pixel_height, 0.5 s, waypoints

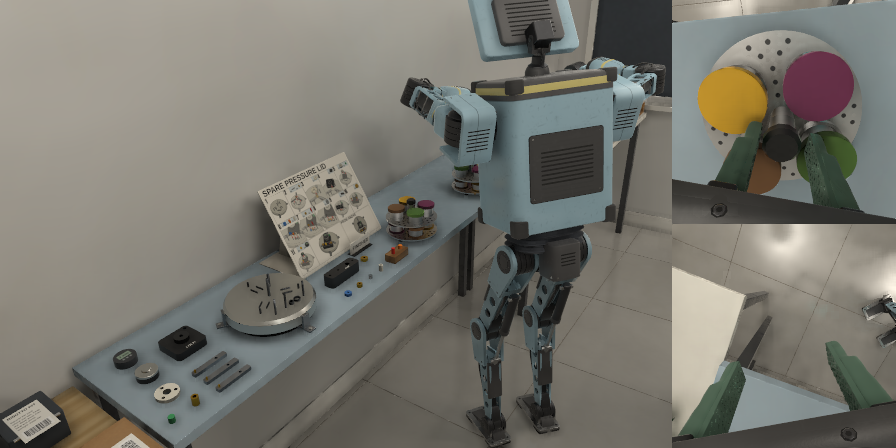R 937 694 2283, 10 100 -1, -8 0 -100, 72. L 497 770 2132, -1 100 0, -85 -1 -53, 39. Base. Camera 895, -3 43 90, 100 7 0

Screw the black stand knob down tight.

R574122200500500500500 L474158124501424500485 B500500500
